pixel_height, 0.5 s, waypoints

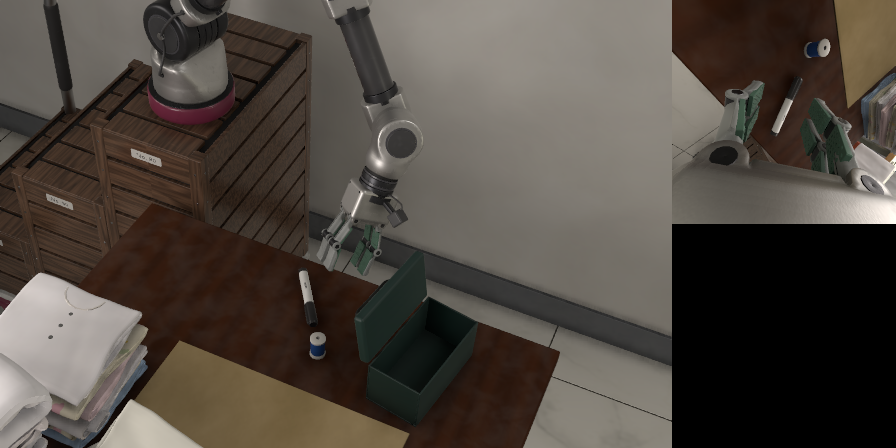R 56 1316 1270, -34 87 -35, -85 -44 -28, 60. Camera 1419, 2 70 72, 100 -3 0

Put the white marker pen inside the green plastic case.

R311271067538523455490
